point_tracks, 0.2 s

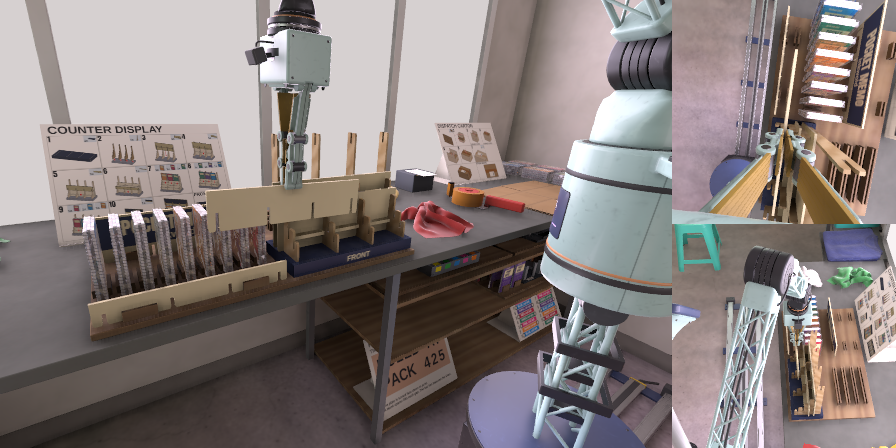R -85 -90 667, -6 94 33, -54 -31 78, 4. Base. Camera 354, 4 -94 -34
0: (292.0, 110.1, 0.627)
1: (293.5, 177.2, 0.657)
2: (288.0, 174.6, 0.676)
base: (0.000, 0.000, 0.000)

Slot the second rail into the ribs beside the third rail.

0: (318.2, 110.6, 0.654)
1: (319.2, 174.7, 0.687)
2: (314.2, 172.8, 0.702)
